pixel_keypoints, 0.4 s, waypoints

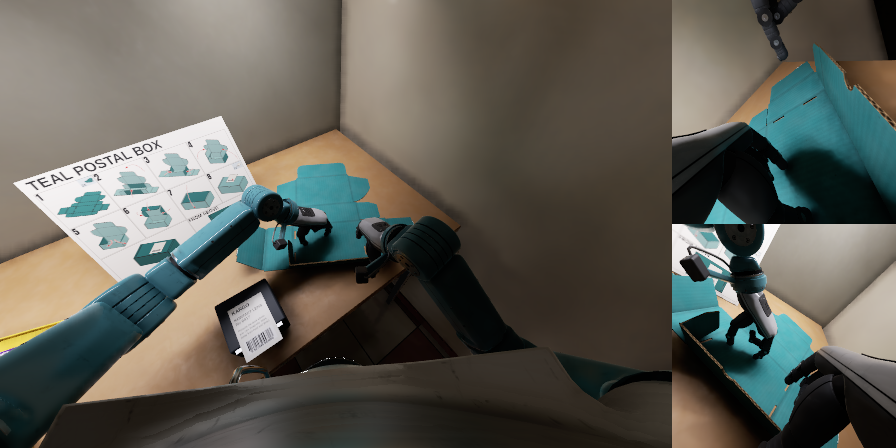R 69 67 522, -7 59 81, -24 -79 56, 60, tips 15 -4 124, 15 98 126, 6 43 74. L -59 40 662, 0 59 81, -88 38 -28, 34, tips 15 -13 124, 15 -80 125, 6 -44 74. Base. Head -6 54. Camera 1415, 0 -59 -81

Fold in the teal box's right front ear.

R567503504560574490537531491t500500500i500500500m500500499 L476480501470525499488512502t500501500i500500500m500500500 B500500500
